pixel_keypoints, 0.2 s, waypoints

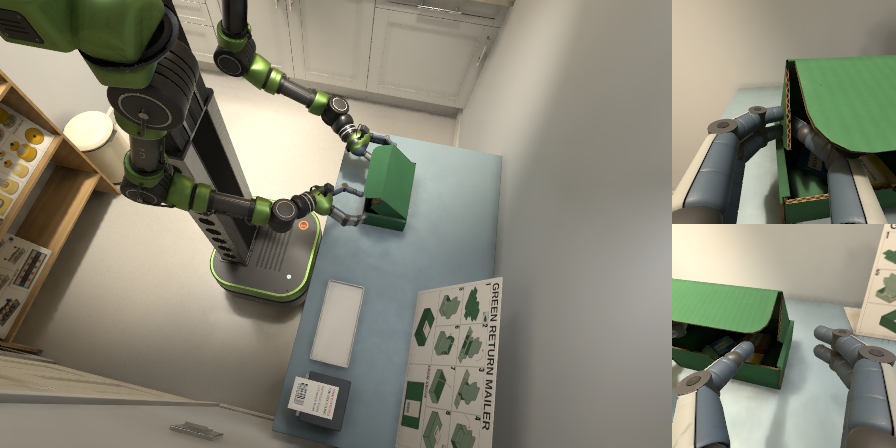R 69 -52 1204, 96 13 24, 1 85 -52, 66, tips 0 -43 145, 12 41 146, -12 41 147. L 181 -218 1308, 93 36 1, -34 90 -29, 0, tips 0 8 142, 12 -7 142, -12 -6 145. Base. Camera 2105, 1 -41 -91

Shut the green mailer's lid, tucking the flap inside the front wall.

R479461467515450487520489482t500498500i500502500m500502500 L521376501555401501556393501t500485493i500521489m500507496 B500500500
